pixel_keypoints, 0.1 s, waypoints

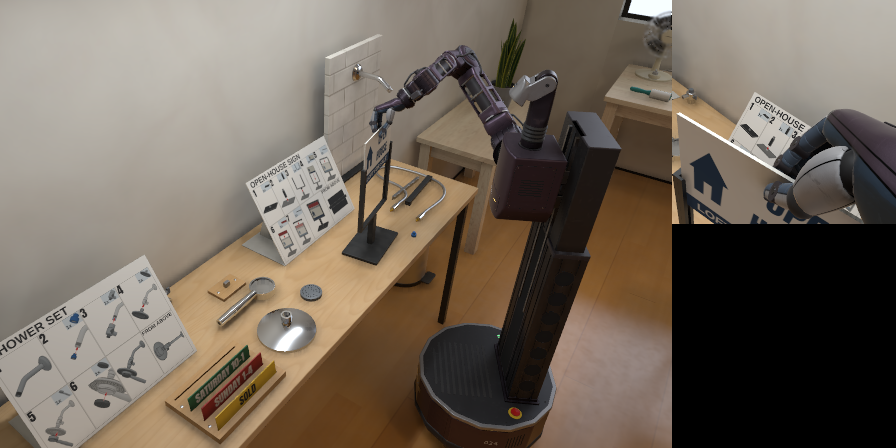R 130 -276 1670, -23 95 20, -94 -27 20, 0, tips 13 34 104, 18 45 105, 4 44 104, -11 42 102, -23 42 92. Base. Camera 1161, 3 -82 -58

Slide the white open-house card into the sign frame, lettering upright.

R547361539544418540534414541t498512496i499492497m499498499r500499500 B500500500
